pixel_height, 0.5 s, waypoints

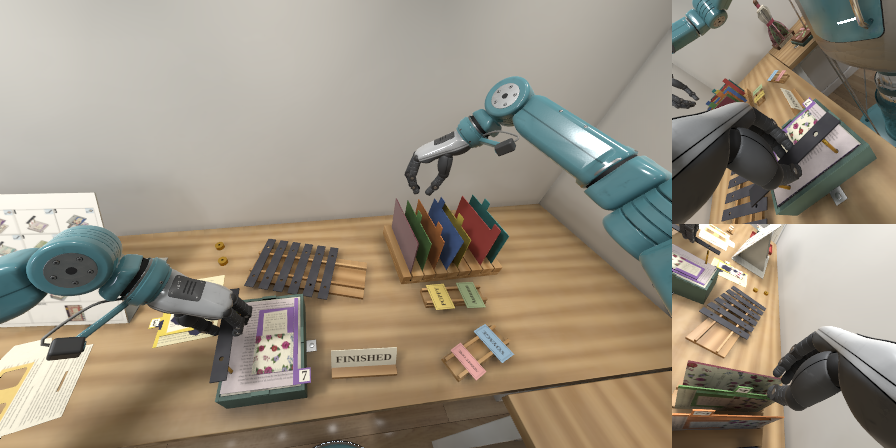R 208 333 470, -2 100 -7, -94 1 35, 12, tips 15 33 124, 21 60 125, 5 61 125. L -192 418 174, 2 100 0, -99 2 -12, 20, tips 15 -29 124, 21 -65 125, 5 -64 126. Base. Head -7 44. Camera 551, 0 69 72, 100 0 0

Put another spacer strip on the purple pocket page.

R451185223545452504501t500500500i500500500m500500500 L224328133500500500485t501494499i500503499m500503498 B500500500
